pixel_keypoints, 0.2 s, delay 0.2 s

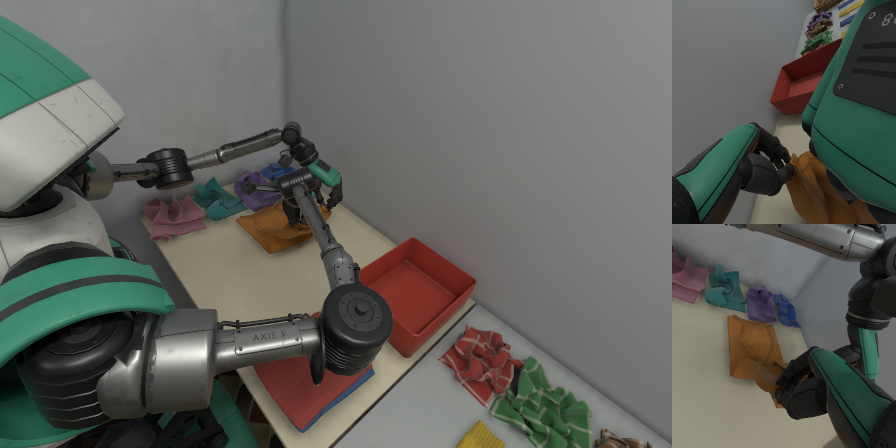R -115 -3 858, -7 76 64, -5 -65 76, 0, tips 16 43 122, 21 57 125, 4 56 124, -12 53 122, -28 55 109. L -31 -54 929, -7 77 63, -97 -20 14, 0, tips 16 -42 123, 20 -57 125, 4 -56 125, -12 -51 122, -27 -54 110. Base. Camera 707, 8 -77 -63

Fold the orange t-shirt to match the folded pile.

R469460470469519472469511473t501510496i500492497m500498499r500500500l500500500 L504432474495486477505489476t500489496i500509497m500503499r500500500l500500500 B500500500
